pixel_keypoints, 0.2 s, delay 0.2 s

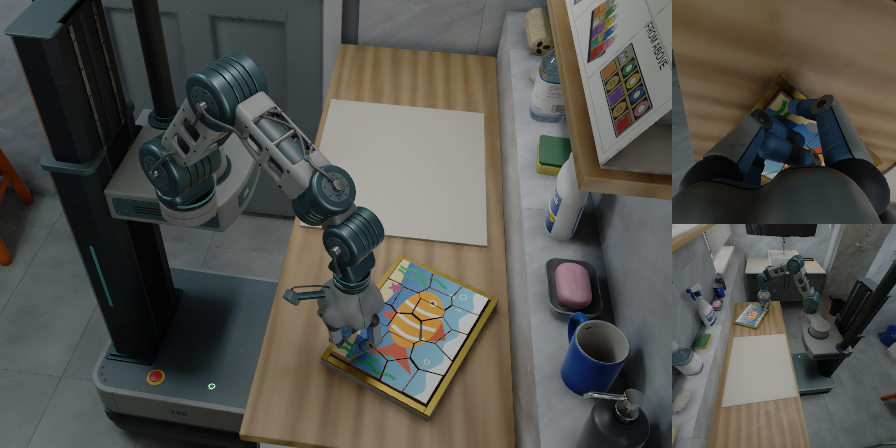R 22 204 1199, -1 71 70, 60 -56 57, 0, tips 0 22 127, 20 0 160, 0 -18 94, -20 0 160. Base. Camera 1047, 2 -71 -71

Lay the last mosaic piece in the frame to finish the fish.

R514611504t500506494i487500494m500495499r514500494 B500500500
